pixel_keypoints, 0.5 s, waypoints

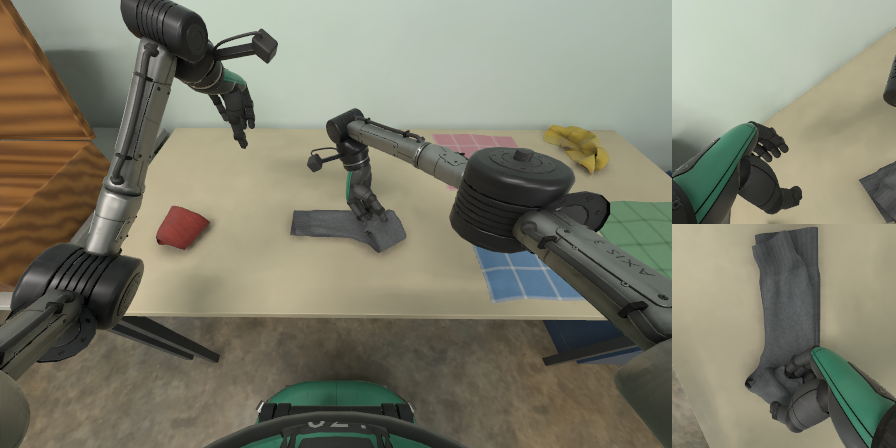R 99 -9 586, 63 78 -4, -31 30 90, 27, tips 15 26 124, 21 68 125, 4 67 125, -12 67 122, -28 69 109. L -181 -185 496, 0 61 79, 6 79 -61, 51, tips 15 -14 124, 21 -79 125, 4 -80 125, -12 -80 121, -27 -82 109. Base. Head 0 45. Camera 1285, 0 -61 -79

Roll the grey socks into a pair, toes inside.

R508423474541483506529489515t500499500i500500501m500500500r500501500l500502500 L388262500406378496412346504t500500500i500500500m500499500l500500500 B500500500 E502500
